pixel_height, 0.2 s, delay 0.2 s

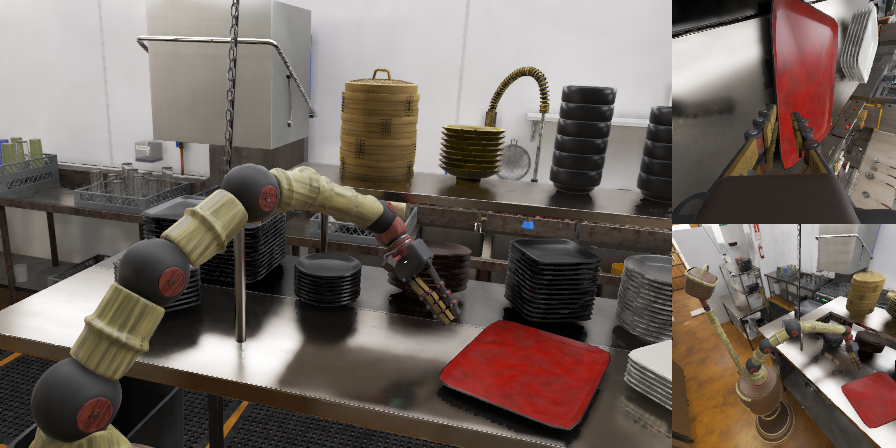R 283 553 1181, 59 69 -43, 55 -73 -41, 22. Camera 643, 1 28 96, 100 -4 0

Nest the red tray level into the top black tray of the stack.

R447311088
